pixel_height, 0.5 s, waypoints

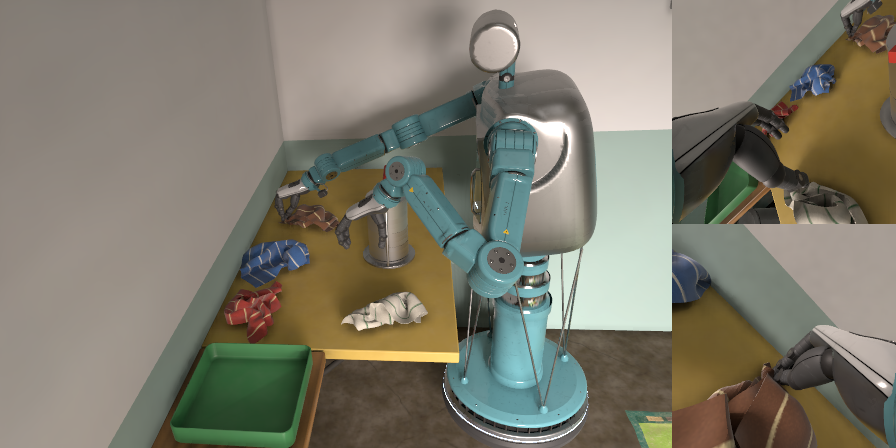R -236 846 1600, -28 96 2, -96 -28 4, 0, tips 13 45 124, 21 48 125, 4 46 125. L 13 692 1145, 0 100 0, 98 0 -21, 67, tips 15 -6 124, 24 -88 126, 6 -88 125. Base. Camera 865, -4 48 87, 100 8 0

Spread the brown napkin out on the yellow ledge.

R283209044t506531484i497477488m502490494 L363242174500500500499t500500500i499500500m500500500 B500500500
